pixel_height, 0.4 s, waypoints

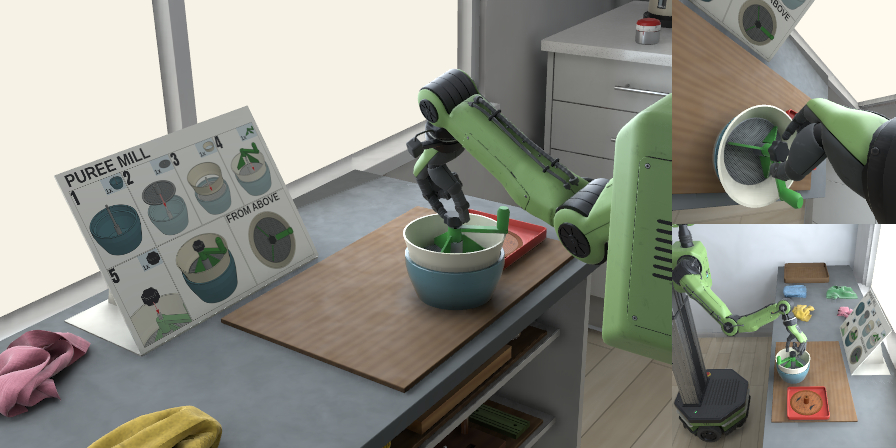R 158 611 1439, 38 92 -5, -46 24 86, 27, tips 15 18 124, 15 76 125, 6 43 74, -10 40 66. Base. Camera 764, -2 40 92, 100 5 0

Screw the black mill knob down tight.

R452213151521437477499t500500500i500500500m500500500r500500500 B500500500
